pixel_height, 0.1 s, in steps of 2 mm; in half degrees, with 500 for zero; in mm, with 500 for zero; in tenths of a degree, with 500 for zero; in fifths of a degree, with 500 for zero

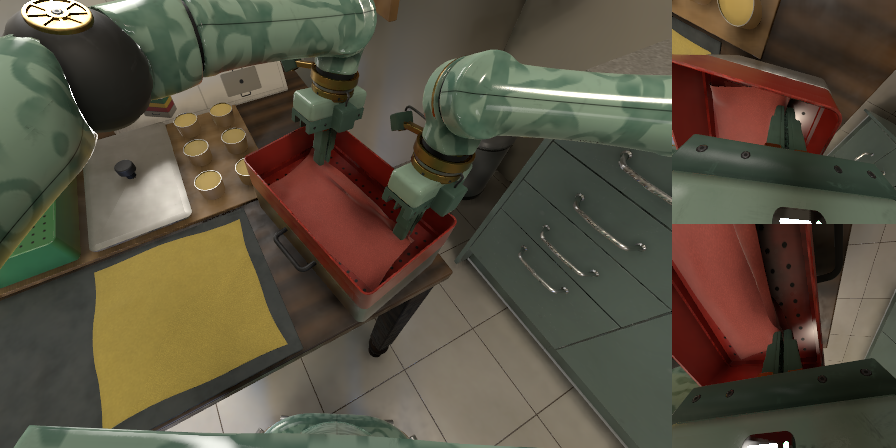R 103 389 245, -16 98 -14, 77 21 61, 3. L -25 388 399, -16 98 -14, 76 22 62, 2. Base. Head 2 57. Camera 1248, 0 84 55, 100 0 0

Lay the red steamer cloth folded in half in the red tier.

R403228429500500500500 L321155429500500500498 B500500500
